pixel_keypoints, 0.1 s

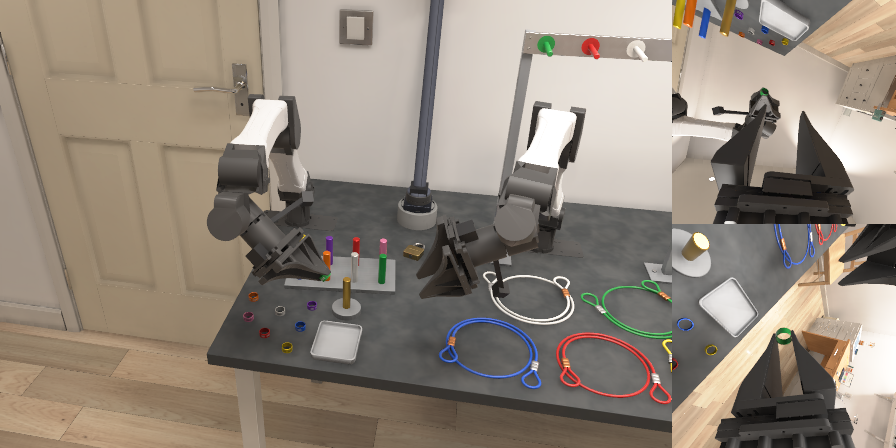R -26 85 1066, 68 73 5, 59 -50 -64, 19. L 151 103 1024, -91 32 25, 1 63 -78, 44. Camera 797, 0 -86 -52

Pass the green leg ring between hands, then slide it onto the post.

R447494495493567487504552491 L648556497579597498577561500
